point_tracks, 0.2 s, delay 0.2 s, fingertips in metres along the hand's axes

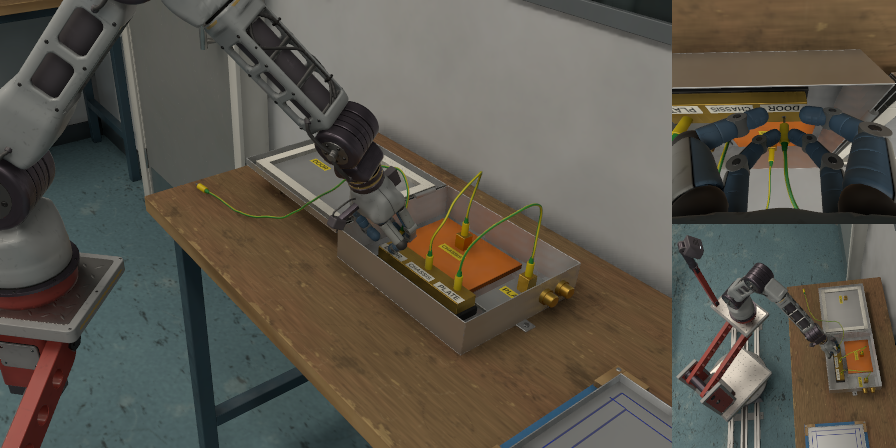R 100 26 1249, 33 63 70, -59 -44 67, 30, tips 18 -23 130, 18 23 131, -18 11 147, -18 -11 147. Base. Camera 758, 2 -84 -54
0: (371.9, 192.2, 1.165)
1: (401.9, 244.4, 1.232)
2: (383.3, 231.4, 1.266)
3 thumb: (0.018, -0.023, 0.130)
4 index: (0.018, 0.023, 0.131)
5 middle: (-0.018, 0.011, 0.147)
6 ring: (-0.018, -0.011, 0.147)
base: (0.000, 0.000, 0.000)

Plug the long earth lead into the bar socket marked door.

0: (371.2, 195.6, 1.168)
1: (401.2, 247.5, 1.235)
2: (382.6, 234.4, 1.269)
5 middle: (-0.018, -0.007, 0.139)
6 ring: (-0.018, 0.007, 0.139)
